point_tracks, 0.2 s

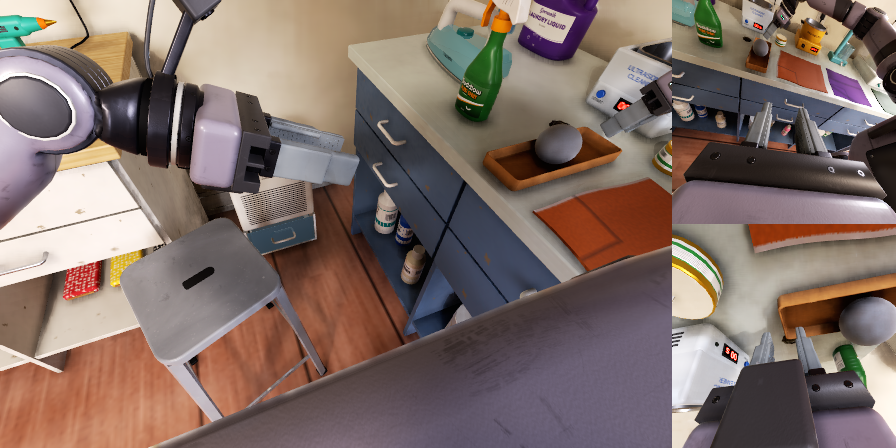R 500 -174 550, -15 27 95, -94 27 -22, 34. L -1 -64 300, 90 10 43, 29 61 -74, 34. Head -21 50. Camera 1248, 0 -64 -77
0: (707.6, 74.5, 0.436)
1: (631.1, 120.5, 0.556)
2: (608.7, 126.7, 0.544)
10: (197.7, 128.0, 0.249)
11: (342.4, 170.2, 0.280)
12: (326.1, 144.6, 0.321)
head: (-0.359, 0.873)

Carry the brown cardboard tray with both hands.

0: (690.3, 88.5, 0.455)
1: (620.0, 130.0, 0.575)
2: (598.1, 136.2, 0.563)
10: (197.9, 127.8, 0.249)
11: (342.5, 170.1, 0.280)
12: (326.2, 144.5, 0.321)
